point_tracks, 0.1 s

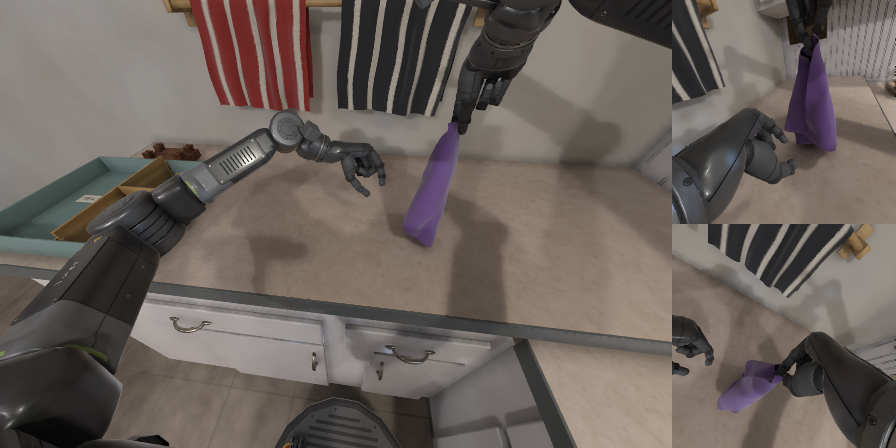R 212 -171 396, 1 72 69, 38 -64 67, 0, tips 4 47 121, 17 50 124, 7 45 63, -10 43 56, -22 42 51. L 87 -88 521, 51 79 34, -80 59 -15, 16, tips 15 -25 124, 16 -69 125, 6 -44 74, -10 -40 66, -21 -39 59. Base. Head 8 42. Camera 430, 0 -72 -69
0: (486.6, 38.0, 0.312)
1: (455.2, 127.9, 0.389)
2: (455.4, 123.9, 0.402)
3: (0.004, 0.047, 0.121)
4: (0.017, 0.050, 0.124)
5: (0.007, 0.045, 0.063)
6: (-0.010, 0.043, 0.056)
7: (-0.022, 0.042, 0.051)
10: (346.6, 137.8, 0.480)
11: (366.2, 189.5, 0.519)
12: (378.3, 180.7, 0.524)
13: (0.015, -0.025, 0.124)
14: (0.016, -0.069, 0.125)
15: (0.006, -0.044, 0.074)
16: (-0.010, -0.040, 0.066)
17: (-0.021, -0.039, 0.059)
base: (0.000, 0.000, 0.000)
head: (0.139, 0.732)

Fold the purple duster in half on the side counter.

0: (486.5, 38.3, 0.313)
1: (455.2, 128.1, 0.389)
2: (455.4, 124.1, 0.402)
3: (0.016, 0.050, 0.121)
4: (0.018, 0.044, 0.121)
5: (0.007, 0.044, 0.063)
10: (352.2, 136.0, 0.484)
11: (369.7, 188.0, 0.523)
12: (383.0, 179.6, 0.524)
14: (0.015, -0.069, 0.125)
17: (-0.020, -0.039, 0.059)
